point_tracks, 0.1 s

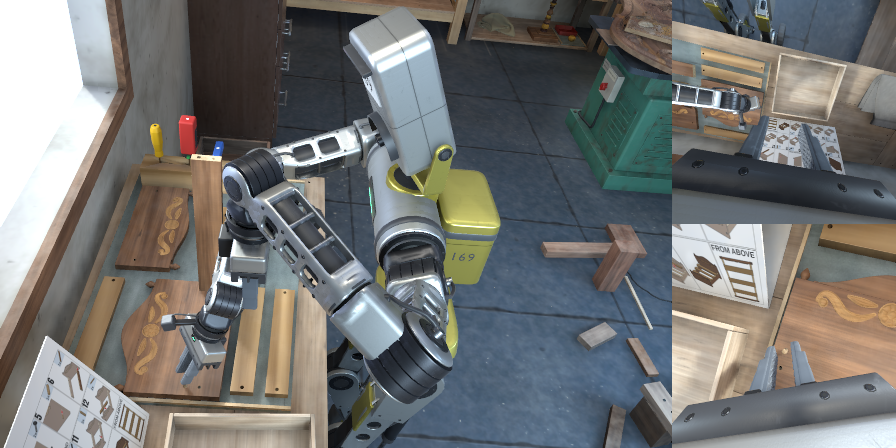R -315 311 1245, -47 78 41, -49 -62 61, 20. L -125 96 890, -10 73 67, 0 68 -74, 42. Base. Camera 1166, 11 -74 -67
0: (205.8, 331.7, 1.195)
1: (187.0, 379.8, 1.233)
2: (180.4, 364.8, 1.257)
10: (251.8, 228.6, 0.809)
11: (248.9, 303.2, 0.867)
12: (253.3, 271.9, 0.913)
base: (0.000, 0.000, 0.000)

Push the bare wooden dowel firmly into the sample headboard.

0: (204.9, 329.5, 1.200)
1: (186.2, 377.4, 1.238)
2: (179.6, 362.6, 1.262)
10: (251.7, 228.4, 0.809)
11: (248.8, 303.0, 0.867)
12: (253.2, 271.6, 0.913)
